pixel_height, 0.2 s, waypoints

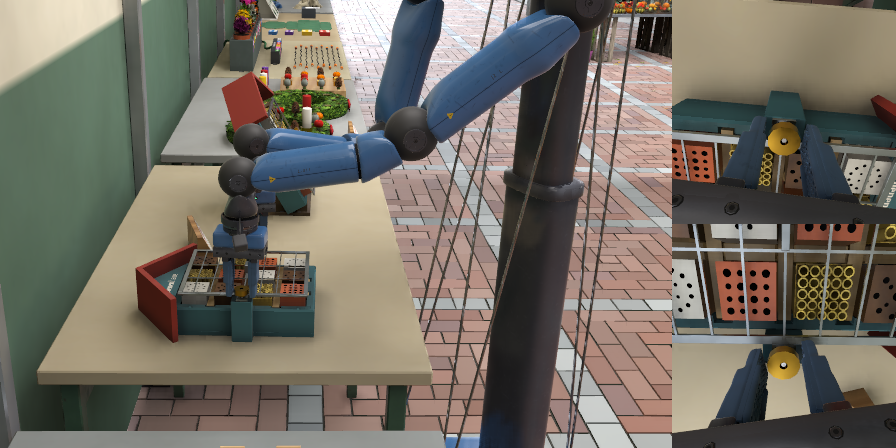R -165 687 1650, 0 100 0, -98 0 -21, 34. L -163 687 1412, 0 100 0, -100 0 8, 34. Base. Camera 797, 1 36 93, 100 -2 0

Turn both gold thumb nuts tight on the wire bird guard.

R252240110500449500500 L241287110500446500500 B500500500
